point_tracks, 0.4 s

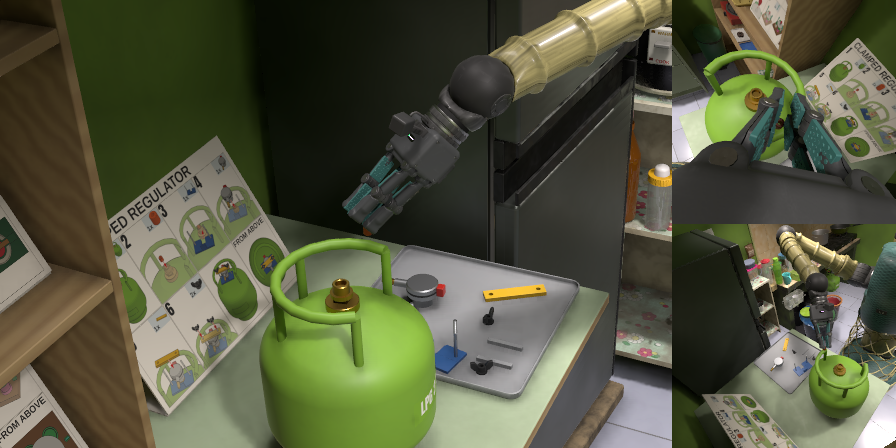R 41 -18 1549, -67 72 16, -32 -48 81, 12. Camera 1167, -7 -85 -53
0: (424.5, 146.5, 1.529)
1: (368.9, 215.5, 1.536)
2: (360.9, 204.4, 1.562)

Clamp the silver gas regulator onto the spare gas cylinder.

0: (422.7, 153.6, 1.531)
1: (365.7, 220.4, 1.543)
2: (360.8, 213.4, 1.559)
